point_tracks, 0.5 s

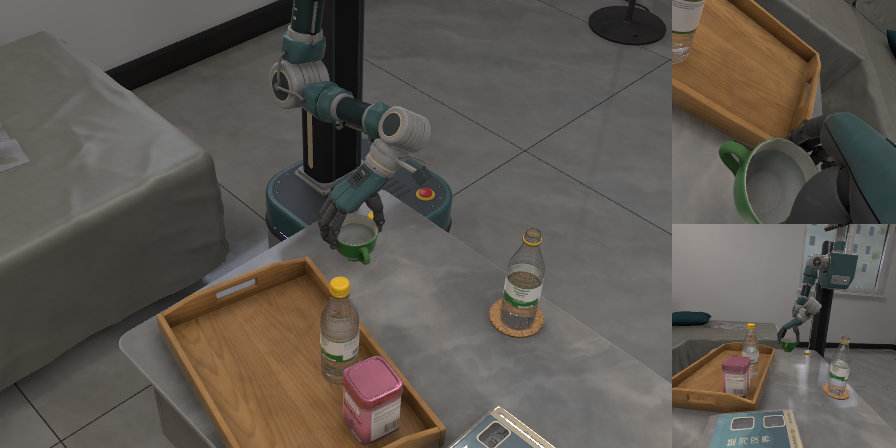R 36 18 1709, 1 75 66, -91 29 -31, 78, tips 15 1 125, 21 94 125, 4 93 126, -13 89 121, -27 89 109. Camera 1249, 0 -75 -66
0: (354.4, 182.6, 1.630)
1: (377.6, 225.3, 1.724)
2: (330.6, 240.5, 1.694)
3: (0.015, 0.001, 0.125)
4: (0.021, 0.094, 0.125)
5: (0.004, 0.093, 0.126)
6: (-0.013, 0.089, 0.121)
7: (-0.027, 0.089, 0.109)

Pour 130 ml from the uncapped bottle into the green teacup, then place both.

0: (306.8, 203.3, 1.558)
1: (331.6, 250.9, 1.644)
2: (286.5, 259.7, 1.628)
3: (0.016, 0.020, 0.125)
4: (0.020, 0.080, 0.127)
5: (0.004, 0.089, 0.126)
6: (-0.013, 0.090, 0.121)
7: (-0.027, 0.091, 0.108)
